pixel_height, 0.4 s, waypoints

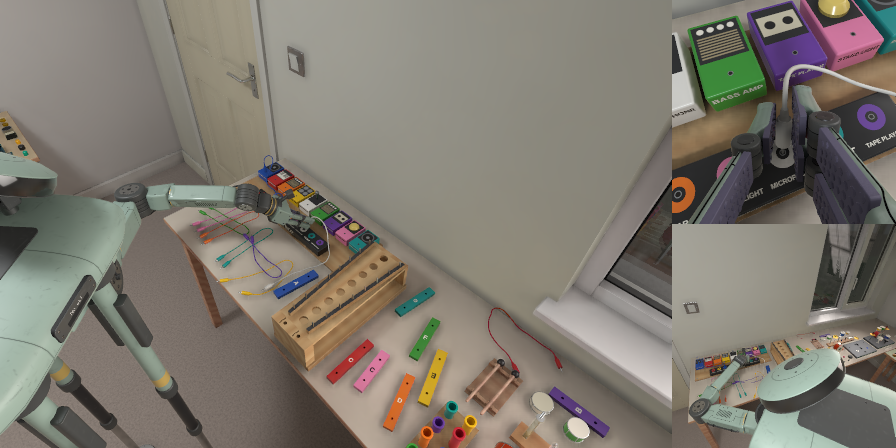R -112 1033 1076, 71 66 25, 34 0 -94, 12. Base. Camera 1108, -1 70 72, 100 1 0

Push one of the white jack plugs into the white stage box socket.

R301221073497499510496 B500500500
